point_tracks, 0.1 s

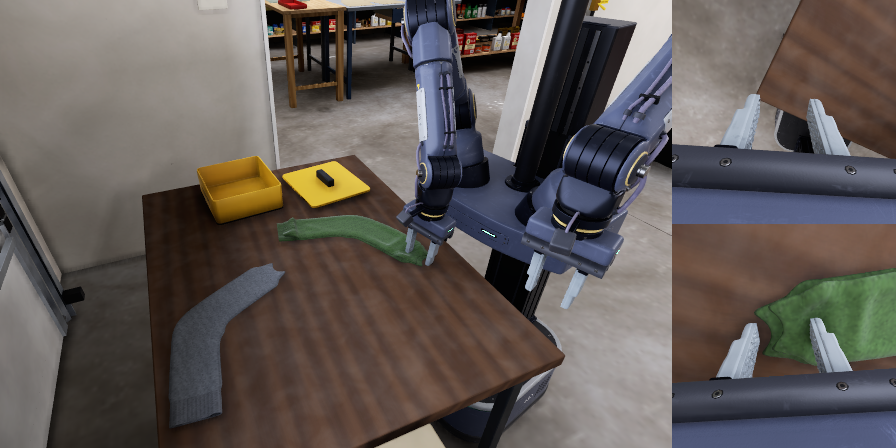R 197 69 973, -6 78 62, -70 -48 53, 47. L 328 102 633, 0 82 57, -71 -40 58, 44. Base. Camera 631, -1 -82 -57
0: (428.8, 211.8, 0.899)
1: (430.4, 259.9, 0.956)
2: (407.4, 245.3, 0.991)
10: (574.7, 225.5, 0.564)
11: (528.6, 279.3, 0.652)
12: (570.5, 299.9, 0.615)
base: (0.000, 0.000, 0.000)

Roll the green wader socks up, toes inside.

0: (428.8, 212.0, 0.899)
1: (426.8, 257.7, 0.961)
2: (410.7, 247.5, 0.986)
10: (574.5, 225.5, 0.565)
11: (528.5, 279.3, 0.652)
12: (570.4, 300.0, 0.615)
